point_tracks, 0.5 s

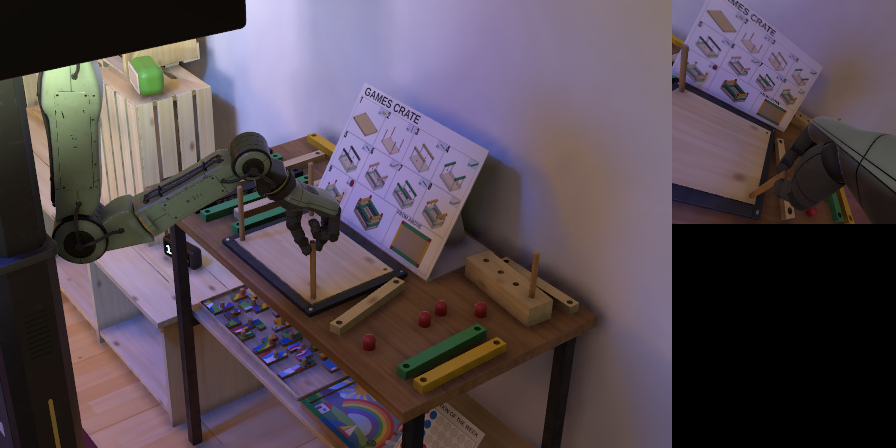R -44 41 2132, 1 86 52, 93 -19 30, 0, tips 17 42 148, 23 67 150, 8 54 84, -13 50 74. Base. Camera 1289, 0 -85 -52
0: (311.2, 190.7, 2.070)
1: (307.6, 245.0, 2.129)
2: (317.2, 243.0, 2.135)
3: (0.017, 0.042, 0.148)
4: (0.023, 0.067, 0.150)
5: (0.008, 0.054, 0.084)
6: (-0.013, 0.050, 0.074)
base: (0.000, 0.000, 0.000)

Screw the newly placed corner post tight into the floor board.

0: (310.8, 190.5, 2.070)
1: (305.7, 245.1, 2.128)
2: (318.4, 242.4, 2.136)
3: (0.019, 0.038, 0.148)
4: (0.023, 0.073, 0.150)
6: (-0.014, 0.049, 0.074)
